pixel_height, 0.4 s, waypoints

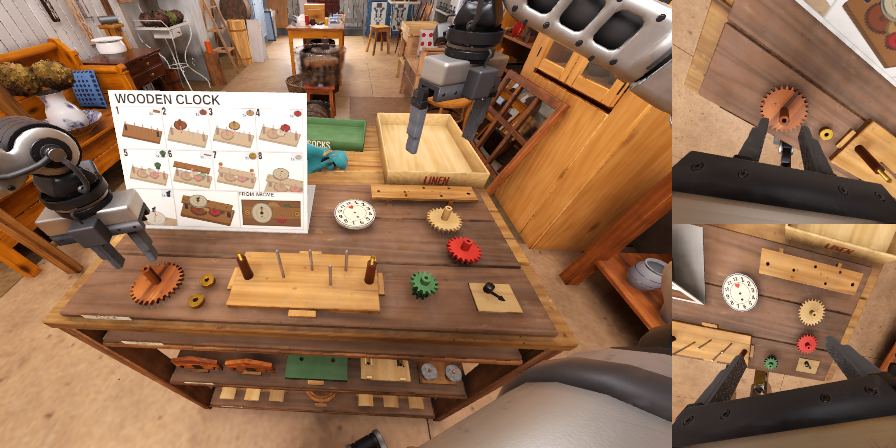R 181 206 414, 0 100 0, 92 0 39, 110. L -353 357 277, 0 100 0, 95 0 30, 42. Base. Head -23 45. Camera 465, 0 71 71, 100 0 0

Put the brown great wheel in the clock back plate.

R441137259 L139261091 B500500500 E501500
